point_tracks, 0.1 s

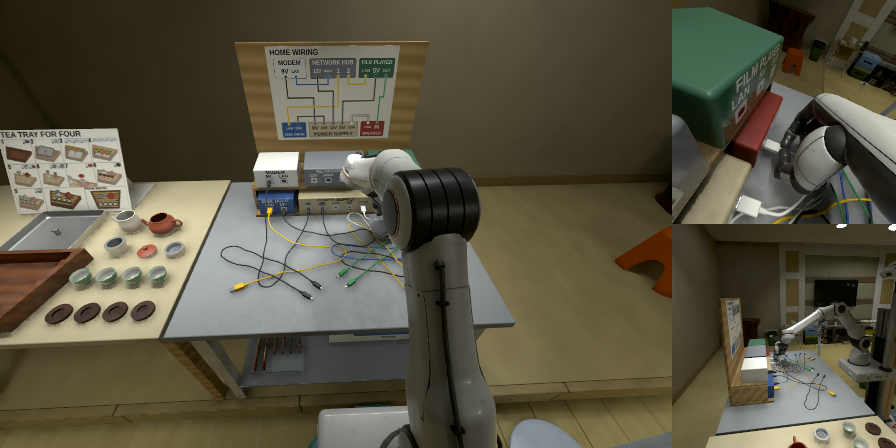R 193 -35 967, 0 50 87, 100 -2 1, 0, tips 23 56 154, 26 77 157, 9 63 91, -14 59 81, -31 58 74. Base. Head -2 42. Camera 651, 0 -74 -67
0: (394.7, 193.7, 0.863)
1: (385.4, 213.4, 0.967)
2: (390.9, 213.3, 0.967)
3: (0.023, 0.056, 0.154)
4: (0.026, 0.077, 0.157)
5: (0.009, 0.063, 0.091)
6: (-0.014, 0.059, 0.081)
7: (-0.031, 0.058, 0.074)
base: (0.000, 0.000, 0.000)
head: (-0.034, 0.732)

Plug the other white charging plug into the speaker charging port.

0: (394.6, 193.9, 0.862)
1: (385.3, 213.7, 0.966)
2: (390.8, 213.6, 0.966)
3: (0.023, 0.055, 0.154)
4: (0.026, 0.078, 0.157)
5: (0.009, 0.062, 0.092)
6: (-0.014, 0.058, 0.082)
7: (-0.031, 0.058, 0.075)
base: (0.001, 0.000, 0.000)
